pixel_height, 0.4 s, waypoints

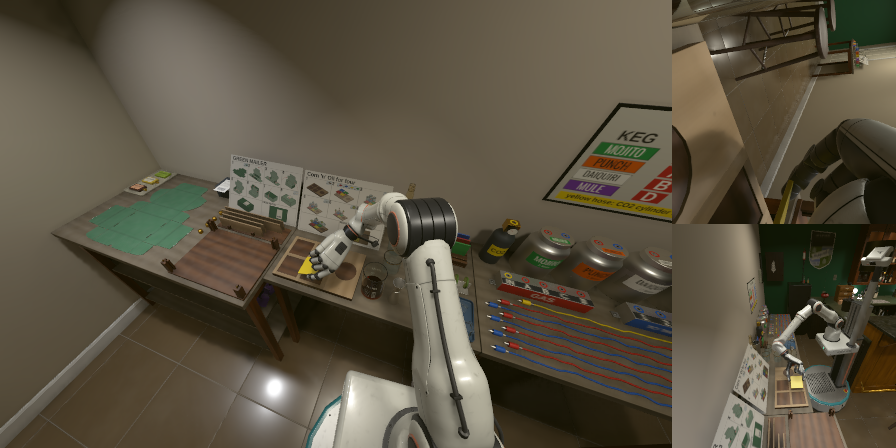R -81 742 537, -65 72 24, -34 1 -94, 54, tips 22 16 177, 22 119 178, 9 64 89, -15 61 79, -31 60 72. Base. Camera 816, 0 69 72, 100 0 0

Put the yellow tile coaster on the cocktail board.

R318270047498501496485t501524497i501477498m500500500r500500500l501500500 B500500500
